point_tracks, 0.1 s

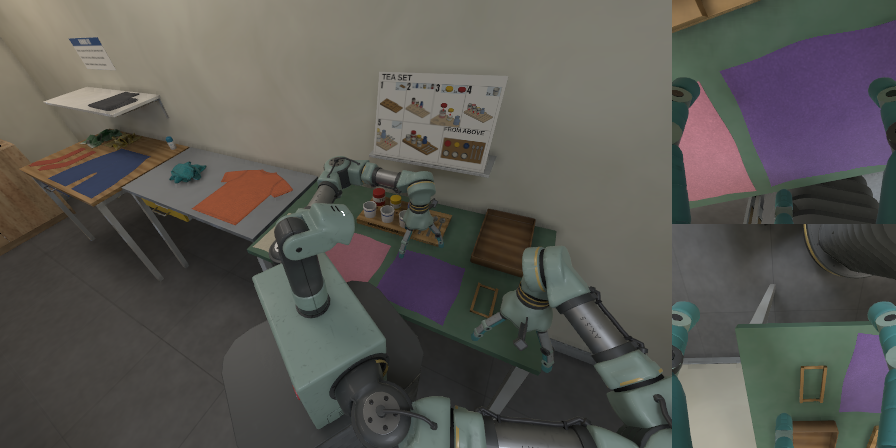R 406 256 690, 12 74 66, -46 -54 70, 142, tips 0 -82 147, 71 41 147, -71 41 147. L 281 61 1049, 13 74 66, 95 11 -30, 142, tips 0 82 146, 71 -41 147, -70 -41 147. Base. Camera 892, -13 -74 -66
0: (527.3, 304.9, 0.611)
1: (545.3, 365.2, 0.634)
2: (483.3, 308.1, 0.747)
3: (0.000, -0.082, 0.147)
4: (0.071, 0.041, 0.147)
5: (-0.071, 0.041, 0.147)
10: (417.3, 214.5, 0.970)
11: (439.9, 243.6, 1.025)
12: (392.1, 237.6, 1.074)
13: (0.000, 0.082, 0.146)
14: (0.071, -0.041, 0.147)
15: (-0.070, -0.041, 0.147)
base: (0.000, 0.000, 0.000)

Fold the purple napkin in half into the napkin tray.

0: (525.3, 303.0, 0.618)
1: (541.8, 358.8, 0.647)
2: (482.7, 309.5, 0.748)
3: (0.000, -0.073, 0.150)
4: (0.060, 0.034, 0.151)
5: (-0.060, 0.034, 0.151)
10: (416.5, 215.1, 0.970)
11: (439.1, 243.9, 1.026)
12: (391.3, 238.4, 1.073)
13: (0.000, 0.079, 0.146)
14: (0.069, -0.040, 0.147)
15: (-0.068, -0.040, 0.147)
